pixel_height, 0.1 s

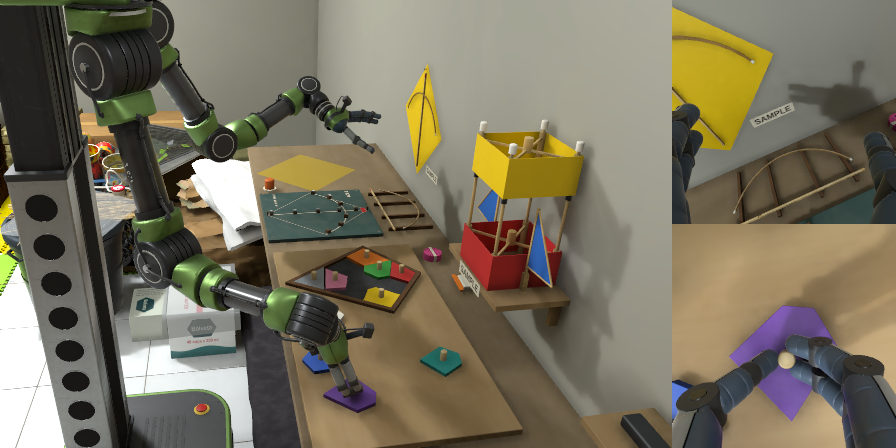R 59 820 939, 38 92 3, 9 0 -100, 6, tips 0 -12 146, 12 10 147, -12 11 147. L 131 583 1790, 94 35 0, -14 36 -92, 126, tips 0 75 145, 12 -74 147, -12 -74 147. Base. Camera 866, 1 45 89, 100 -3 0

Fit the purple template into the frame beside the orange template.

R351382047500500500494t500508496i500493497m500495497 L372132283 B500500500
